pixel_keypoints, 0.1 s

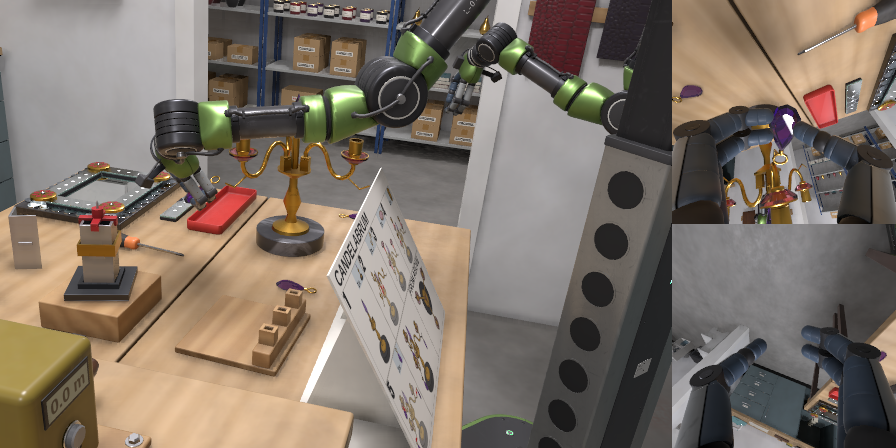R 310 -323 1693, -32 69 65, 0 69 -72, 38, tips 0 -28 146, 12 27 146, -12 27 146. L -267 -53 1197, 12 60 79, -70 -51 50, 19, tips 0 17 129, 12 -19 131, -12 -18 131. Base. Camera 602, 9 -91 -39

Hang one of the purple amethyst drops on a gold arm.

R634263500612312498615327502t500501500i500500500m500500500 L340391501356451499364460505t500494497i500506498m500506497 B500500500
